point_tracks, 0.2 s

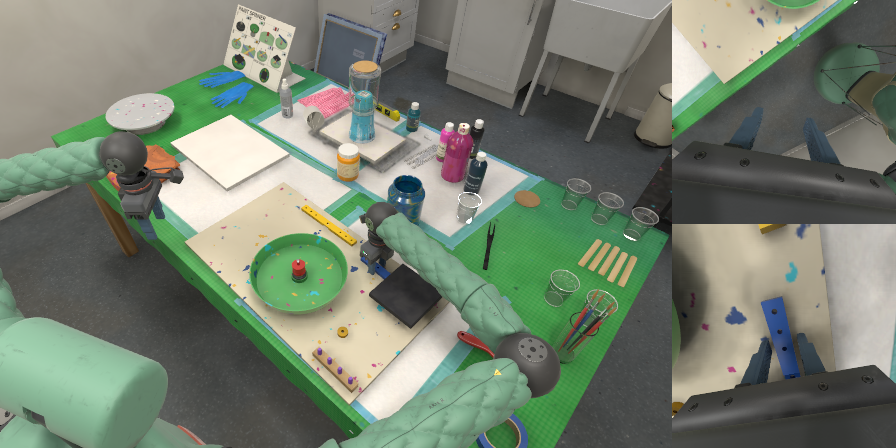R 124 128 1314, 1 69 72, 74 -49 46, 37. L -430 1 1035, 1 70 72, 0 72 -70, 57. Base. Camera 1061, 0 -69 -72
0: (378.6, 239.0, 1.227)
1: (369.5, 270.4, 1.301)
2: (382.6, 260.3, 1.327)
10: (137.7, 185.3, 0.949)
11: (149.7, 235.5, 1.008)
12: (159.1, 212.1, 1.062)
base: (0.000, 0.000, 0.000)

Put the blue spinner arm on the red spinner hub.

0: (378.6, 238.9, 1.227)
1: (369.4, 270.3, 1.301)
2: (382.5, 260.3, 1.327)
10: (137.7, 185.4, 0.949)
11: (149.7, 235.5, 1.008)
12: (159.2, 212.1, 1.062)
